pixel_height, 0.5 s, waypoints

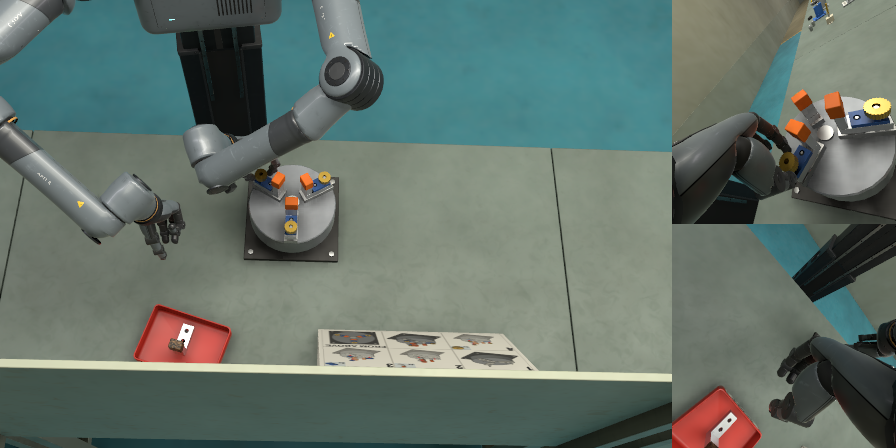R -281 1434 564, 16 85 -50, 14 48 87, 33, tips 16 22 123, 26 72 125, 6 72 124, -13 41 66. L -100 1489 763, 1 100 -1, -84 0 -54, 12, tips 15 -28 123, 25 -69 125, 6 -44 65, -13 -42 57. Camera 1641, 4 92 40, 100 -5 0

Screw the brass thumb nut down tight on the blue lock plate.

R165244207500500500499t500500500i500500500r500500500 L258173151500382500507t501506500i500497500m500500506r500501505
